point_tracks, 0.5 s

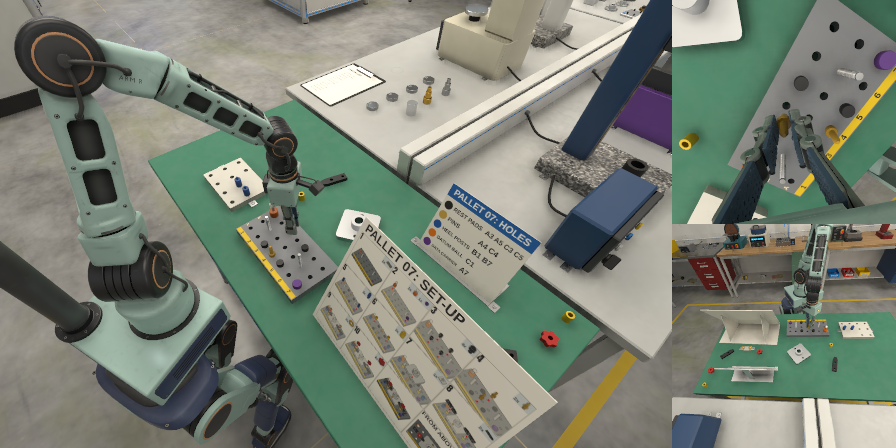R -115 1 924, 1 63 78, -12 77 -63, 17. Base. Camera 1655, -2 -64 -77
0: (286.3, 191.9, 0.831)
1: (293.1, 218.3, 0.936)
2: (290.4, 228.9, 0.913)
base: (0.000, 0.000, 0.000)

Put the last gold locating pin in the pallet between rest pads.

0: (289.0, 198.9, 0.841)
1: (295.2, 226.7, 0.940)
2: (293.8, 232.5, 0.927)
